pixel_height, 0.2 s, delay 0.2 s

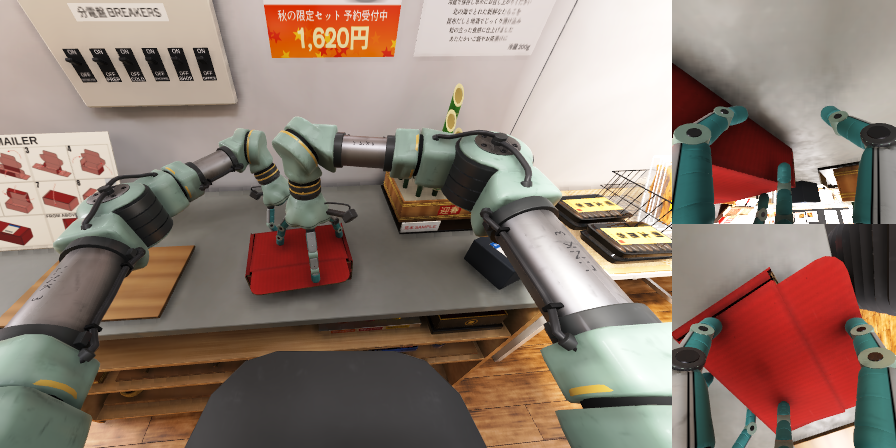R -56 406 363, 1 100 -7, -76 -4 -65, 142, tips 0 -82 146, 71 41 147, -71 41 146. L -109 454 503, 39 91 -13, -10 18 98, 92, tips 0 55 147, 47 -27 147, -47 -27 147. Base. Head 0 42. Camera 498, 0 67 74, 100 0 0

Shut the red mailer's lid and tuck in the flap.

R311248092500500500500t500500501i499499501m500500501 L299223041500500500501t500500500i500500500m500500500 B500500500
